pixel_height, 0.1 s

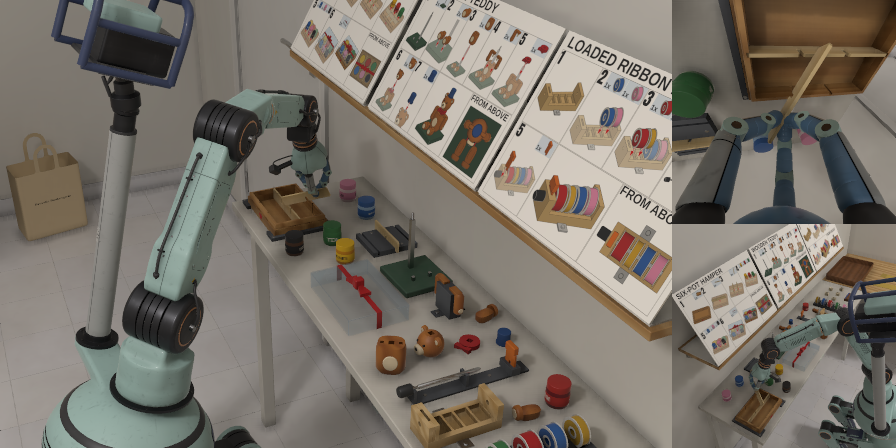R -54 975 1936, 14 95 29, 5 -29 95, 0, tips 0 -10 146, 5 4 145, -5 4 146. Base. Camera 1065, 0 48 87, 100 0 0

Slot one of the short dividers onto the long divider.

R302181091498470499526t500524485i474484477m526483476
